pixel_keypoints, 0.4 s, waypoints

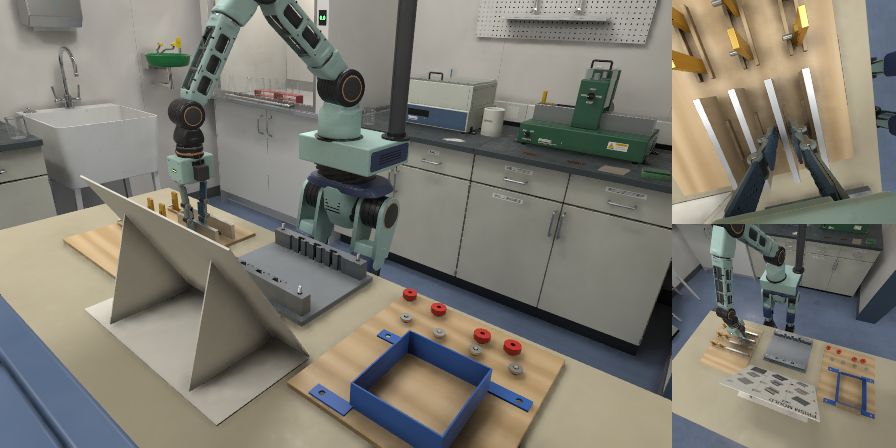R -361 -2 1167, -4 91 40, 64 -29 71, 24. Base. Camera 521, 3 -92 -40

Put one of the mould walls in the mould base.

R357432500358499507364496493 B500500500
